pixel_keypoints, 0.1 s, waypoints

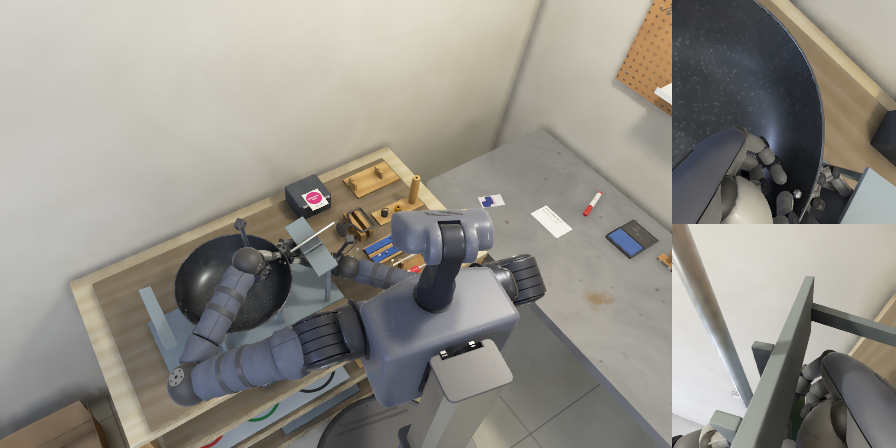R -162 85 1587, -72 16 -67, -61 -61 51, 0, tips 17 35 106, 19 53 108, 7 45 63, -10 42 56, -22 42 51. L -171 94 1573, 64 -8 77, 72 -31 -63, 1, tips 17 -35 106, 19 -59 107, 6 -44 71, -10 -41 62, -22 -40 56. Base. Camera 1478, 2 -62 -78

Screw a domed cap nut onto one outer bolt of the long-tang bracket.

R474532500446547499440538502t502504498i501496498m500500500r500500500l500500500 L407556501443544499437552502t500502500i500498500m500500501r500500501l500500501 B500500500
